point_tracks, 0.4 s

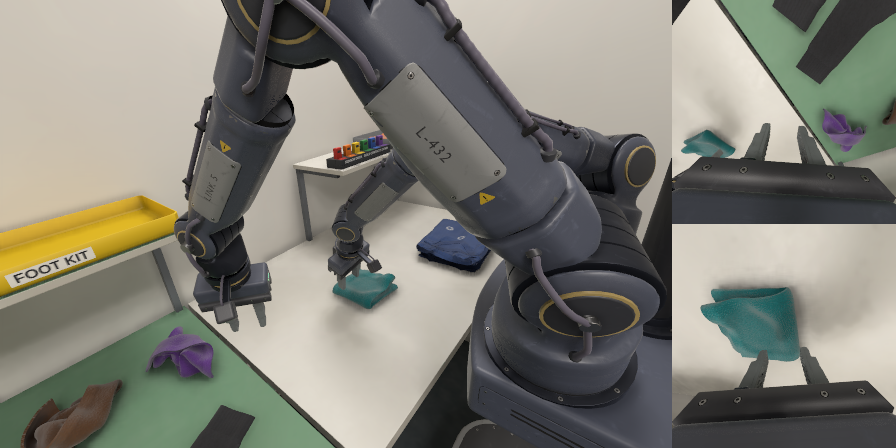R 36 152 855, 3 70 72, -69 53 -49, 45. L -159 176 557, 5 78 63, -98 15 -10, 38. Base. Camera 563, -9 -91 -41
0: (348.1, 250.3, 0.769)
1: (355.6, 270.4, 0.871)
2: (339.9, 284.8, 0.839)
10: (229.9, 275.9, 0.481)
11: (231.1, 322.8, 0.554)
12: (263.6, 317.1, 0.560)
base: (0.000, 0.000, 0.000)

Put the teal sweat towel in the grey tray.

0: (349.4, 263.4, 0.784)
1: (356.7, 281.6, 0.886)
2: (341.3, 296.2, 0.854)
